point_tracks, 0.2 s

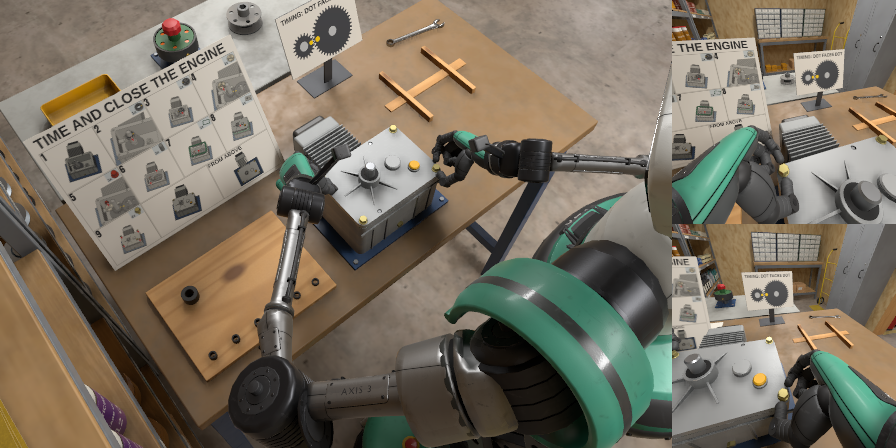R 194 -105 1129, -57 47 68, -12 -86 50, 12, tips 18 28 106, 17 66 108, 6 44 74, -10 40 66, -22 39 59. L -25 -90 1119, 44 11 89, 63 67 -39, 12, tips 17 -28 106, 17 -66 108, 6 -43 74, -10 -40 66, -22 -39 59. Base. Camera 1926, 0 -50 -87
0: (479.1, 133.9, 1.048)
1: (435.7, 175.9, 1.121)
2: (432.4, 162.7, 1.137)
3: (0.018, 0.028, 0.106)
4: (0.017, 0.066, 0.108)
5: (0.006, 0.044, 0.074)
6: (-0.010, 0.040, 0.066)
7: (-0.022, 0.039, 0.059)
10: (290.2, 164.2, 1.012)
11: (327.0, 181.6, 1.112)
12: (316.8, 171.2, 1.125)
13: (0.017, -0.028, 0.106)
14: (0.017, -0.066, 0.108)
15: (0.006, -0.043, 0.074)
16: (-0.010, -0.040, 0.066)
17: (-0.022, -0.039, 0.059)
base: (0.000, 0.000, 0.000)

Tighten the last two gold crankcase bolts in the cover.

0: (475.0, 125.5, 1.057)
1: (437.9, 175.3, 1.121)
2: (430.3, 163.2, 1.136)
6: (-0.010, 0.041, 0.065)
7: (-0.021, 0.039, 0.059)
10: (297.7, 170.1, 1.006)
11: (327.7, 179.4, 1.115)
12: (314.4, 172.1, 1.124)
13: (0.017, -0.028, 0.107)
14: (0.018, -0.066, 0.108)
16: (-0.010, -0.040, 0.065)
17: (-0.021, -0.039, 0.059)
